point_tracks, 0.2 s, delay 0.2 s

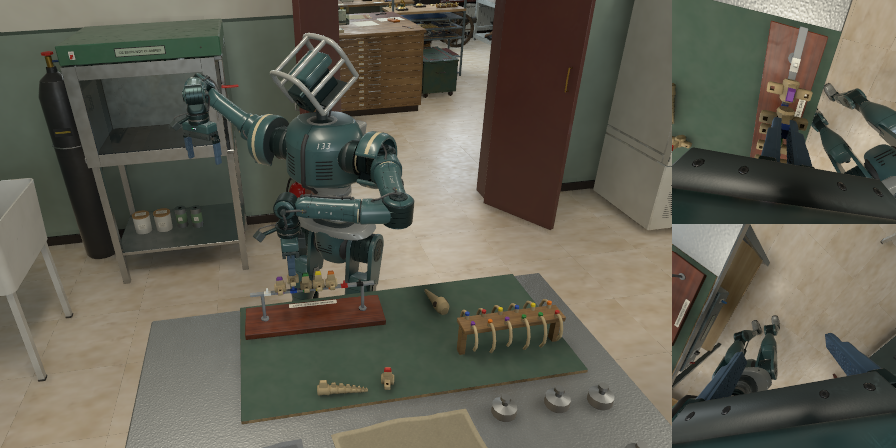R -433 -220 1785, 3 87 49, -86 -23 46, 110. L -128 133 1572, 3 88 48, -13 -47 87, 9. Base. Camera 1079, -3 -87 -49
0: (197.8, 121.3, 1.727)
1: (218.5, 159.8, 1.755)
2: (189.1, 153.1, 1.815)
10: (287.7, 233.1, 1.514)
11: (290.5, 266.2, 1.585)
12: (291.1, 271.7, 1.559)
base: (0.000, 0.000, 0.000)

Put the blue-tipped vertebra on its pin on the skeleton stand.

0: (197.8, 121.2, 1.727)
1: (218.5, 159.7, 1.755)
2: (189.1, 153.0, 1.815)
10: (287.9, 236.3, 1.519)
11: (290.8, 270.0, 1.586)
12: (291.2, 273.9, 1.568)
